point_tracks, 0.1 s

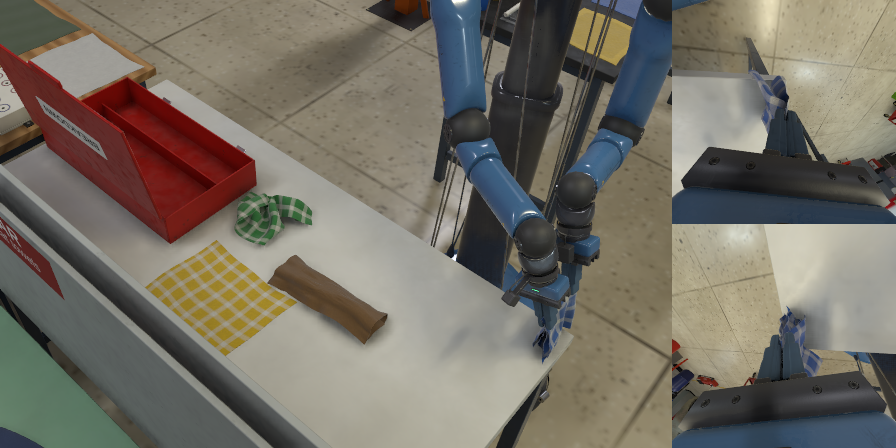R 439 200 1473, 27 78 57, -71 -24 66, 7. L 502 134 1517, 9 91 41, 71 23 -66, 3. Base. Camera 1305, 3 -69 -72
0: (540.3, 276.6, 1.405)
1: (552.3, 321.2, 1.464)
2: (540.6, 317.0, 1.482)
10: (572.6, 235.2, 1.467)
11: (574.9, 287.2, 1.509)
12: (564.7, 284.0, 1.525)
base: (0.000, 0.000, 0.000)

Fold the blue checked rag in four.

0: (530.0, 277.1, 1.424)
1: (544.8, 321.6, 1.479)
2: (533.5, 318.0, 1.497)
10: (561.8, 235.8, 1.488)
11: (566.2, 287.4, 1.527)
12: (557.6, 285.0, 1.541)
